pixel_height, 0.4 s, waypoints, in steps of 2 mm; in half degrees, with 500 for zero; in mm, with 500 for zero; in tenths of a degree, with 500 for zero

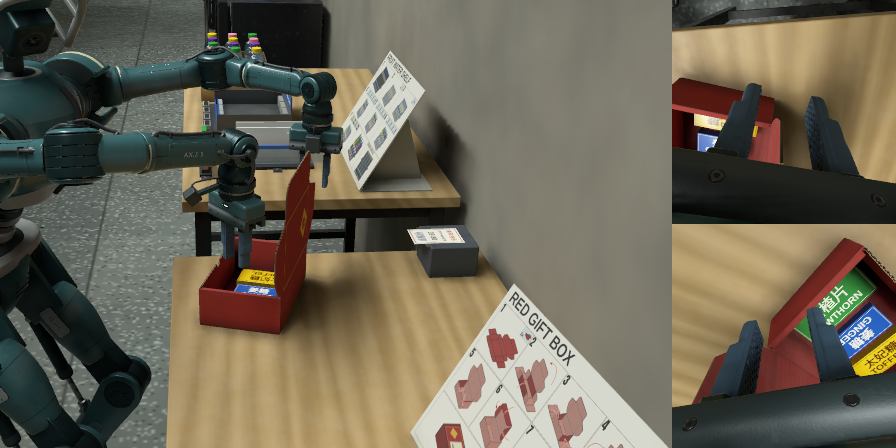R -152 725 1470, 0 100 0, -68 0 73, 36. L -17 711 1832, -1 100 -1, 99 1 -15, 36. Base. Camera 1682, 2 41 91, 100 -4 0

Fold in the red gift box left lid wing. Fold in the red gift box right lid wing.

R259267486500435501500 L314179486500500499500 B500500500
